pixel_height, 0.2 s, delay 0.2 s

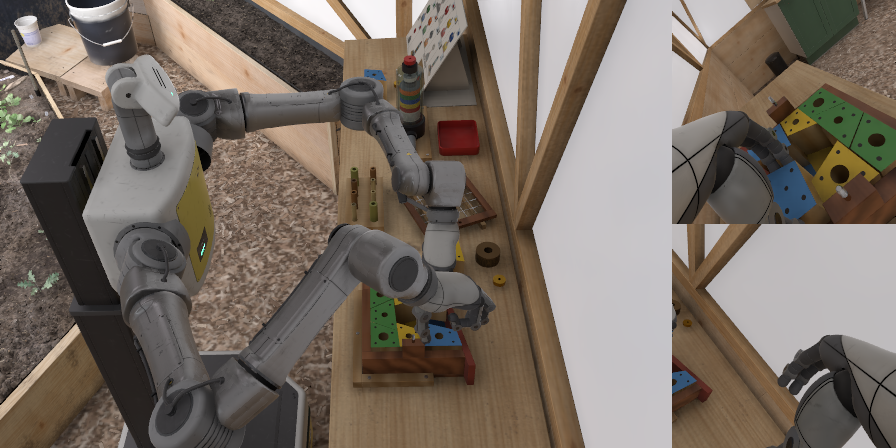R 115 926 731, 0 100 0, 95 0 32, 66, tips 12 10 134, 25 92 135, 7 92 135, -11 43 71. L 121 1160 1021, 0 100 -1, 13 1 99, 54, tips 12 -13 134, 27 -82 135, 8 -84 136, -11 -47 60. Base. Camera 1268, -5 69 73, 100 7 0

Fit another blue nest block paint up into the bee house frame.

R448325342500500500501t500500500m500500500r500500500 L432293084500500500485t498477496i499511498m499511498r500500500 B500500500
